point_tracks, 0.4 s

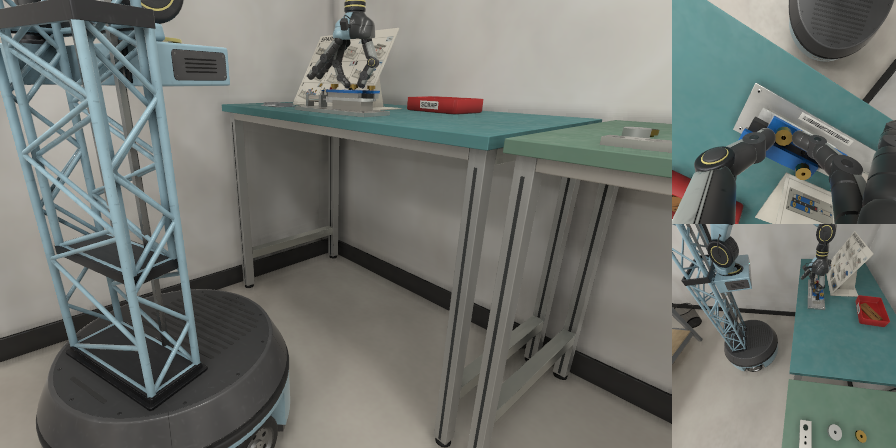R 53 -423 1151, 0 94 34, -92 -14 37, 21, tips 0 -24 176, 30 125 157, 0 21 179, -30 126 155. Base. Camera 951, 1 -94 -35
0: (353.6, 33.9, 1.110)
1: (359.5, 79.0, 1.143)
2: (346.4, 79.0, 1.158)
3: (0.000, -0.024, 0.176)
4: (0.030, 0.125, 0.157)
5: (0.000, 0.021, 0.179)
6: (-0.030, 0.126, 0.155)
base: (0.000, 0.000, 0.000)

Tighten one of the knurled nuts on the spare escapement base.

0: (353.5, 34.0, 1.110)
1: (356.7, 79.1, 1.147)
2: (349.0, 79.1, 1.155)
3: (0.000, -0.009, 0.172)
4: (0.030, 0.127, 0.156)
5: (0.000, 0.007, 0.174)
6: (-0.030, 0.126, 0.156)
